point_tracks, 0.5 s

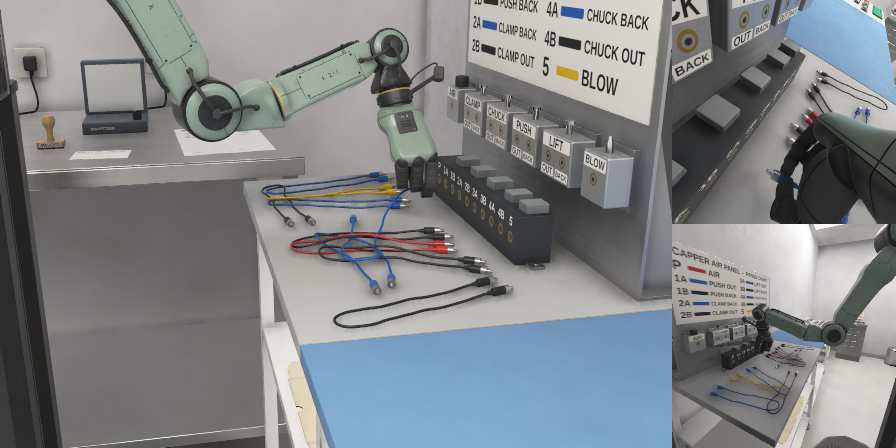R 154 -60 1509, 8 80 59, 22 56 -80, 0, tips 21 43 128, 25 67 130, 8 54 76, -13 52 68. Base. Camera 477, -1 -95 -32
0: (416.8, 134.1, 1.438)
1: (416.8, 187.7, 1.516)
2: (420.1, 193.4, 1.501)
3: (0.021, 0.043, 0.128)
4: (0.025, 0.067, 0.130)
5: (0.008, 0.054, 0.076)
6: (-0.013, 0.052, 0.068)
base: (0.000, 0.000, 0.000)

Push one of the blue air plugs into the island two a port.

0: (434.9, 146.8, 1.454)
1: (436.6, 198.6, 1.534)
2: (438.5, 204.7, 1.517)
3: (0.025, 0.063, 0.116)
4: (0.029, 0.047, 0.117)
